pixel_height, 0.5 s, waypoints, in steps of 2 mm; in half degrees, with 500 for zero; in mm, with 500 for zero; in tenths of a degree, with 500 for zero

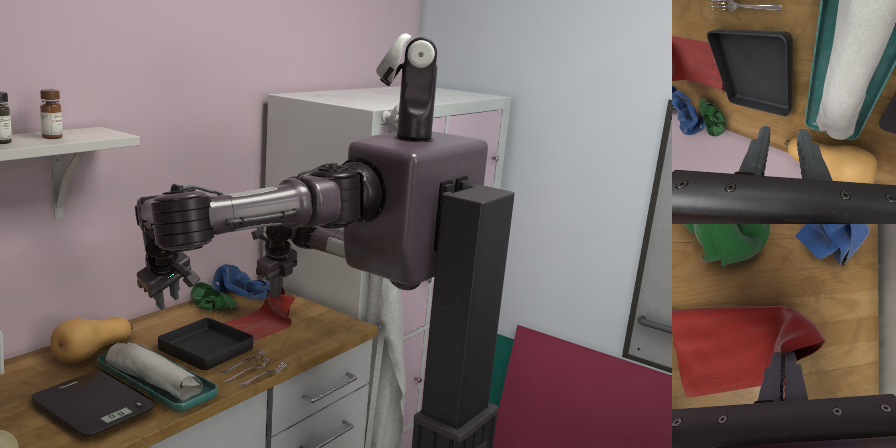R -122 743 1888, -2 97 25, 65 -18 74, 2. L -345 643 1555, -5 85 52, -65 37 -66, 29. Base. Camera 1708, 2 27 96, 100 -6 0

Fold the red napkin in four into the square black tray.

R264295481513500495501 L166298533
